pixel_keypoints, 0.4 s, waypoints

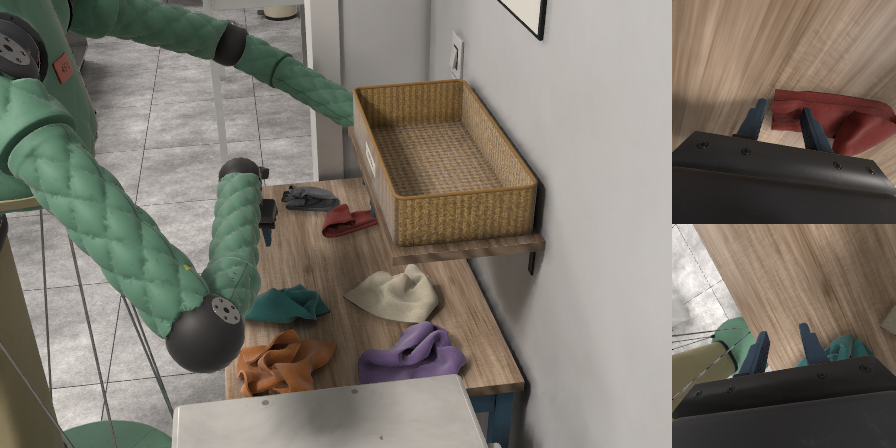R -176 34 1828, 7 59 80, 99 4 -13, 43. L 123 -37 2122, -4 87 49, -90 18 -40, 48. Base. Camera 1871, -3 -85 -52

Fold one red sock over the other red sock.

R411472500 L550417501535484501558477501
